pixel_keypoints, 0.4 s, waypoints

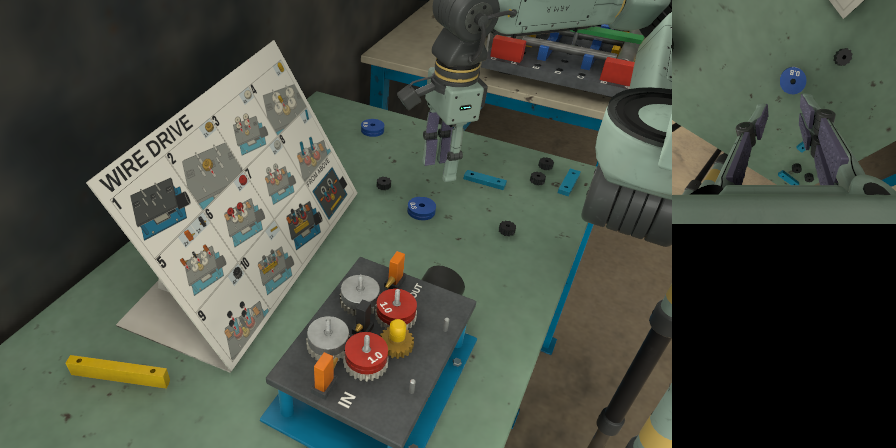R 173 -100 946, 0 77 64, -27 -62 74, 40. Base. Camera 1467, 0 -76 -65

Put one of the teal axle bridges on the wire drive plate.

R651313592638420587641391583 B500500500
